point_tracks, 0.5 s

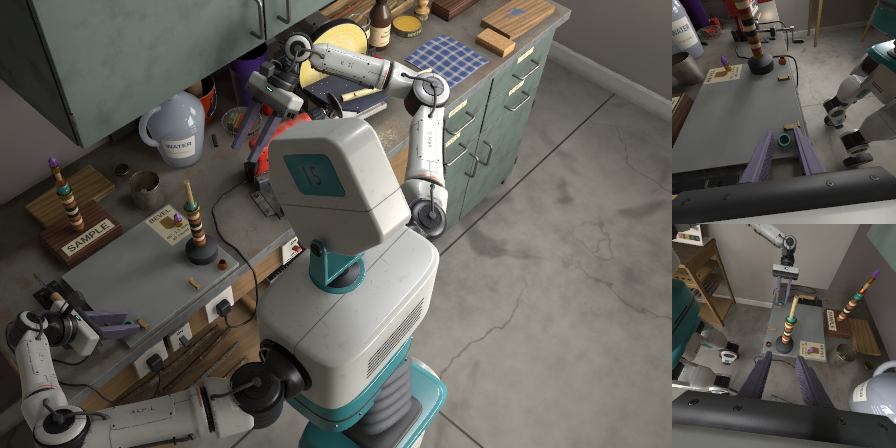R -205 -166 1643, -48 84 27, -73 -55 42, 44. L -464 220 1612, 47 6 88, 72 55 -43, 36. Base. Camera 1436, 2 -63 -78
0: (268.4, 102.7, 1.611)
1: (254.1, 156.7, 1.630)
2: (235.0, 142.5, 1.656)
10: (83.6, 325.6, 1.506)
11: (133.3, 329.8, 1.600)
12: (118.2, 314.6, 1.623)
base: (0.000, 0.000, 0.000)

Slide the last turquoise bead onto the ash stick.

0: (268.5, 102.7, 1.611)
1: (254.1, 156.7, 1.630)
2: (235.0, 142.4, 1.656)
10: (84.8, 326.3, 1.510)
11: (129.3, 325.4, 1.611)
12: (123.9, 320.0, 1.620)
